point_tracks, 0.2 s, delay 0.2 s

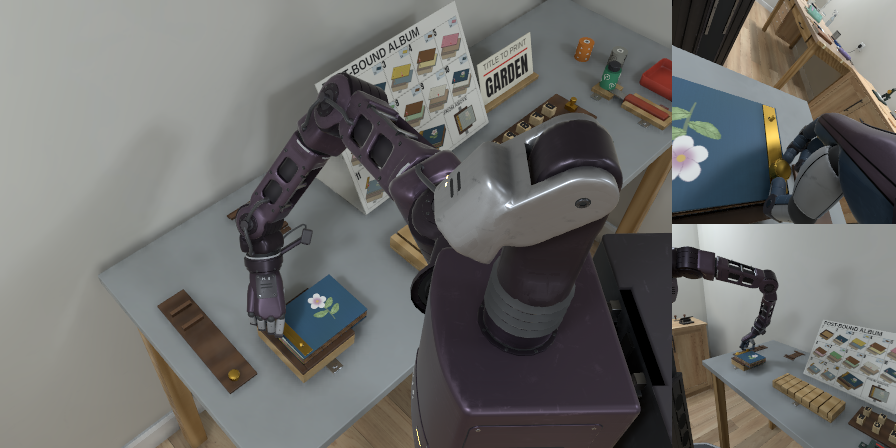R -104 178 1205, 0 64 76, 11 76 -64, 9, tips 14 23 90, 15 52 91, 6 36 62, -8 34 55, -18 33 50. Base. Camera 1895, 0 -64 -77
0: (271.8, 284.4, 1.113)
1: (276.2, 316.4, 1.214)
2: (277.1, 330.2, 1.196)
3: (0.014, 0.023, 0.090)
4: (0.015, 0.052, 0.091)
5: (0.006, 0.036, 0.062)
6: (-0.008, 0.034, 0.055)
7: (-0.018, 0.033, 0.050)
base: (0.000, 0.000, 0.000)

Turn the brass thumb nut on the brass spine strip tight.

0: (271.7, 284.1, 1.113)
1: (276.2, 318.2, 1.211)
2: (276.8, 327.8, 1.198)
3: (0.016, 0.041, 0.082)
4: (0.019, 0.035, 0.081)
5: (0.006, 0.036, 0.057)
6: (-0.009, 0.034, 0.051)
7: (-0.017, 0.034, 0.046)
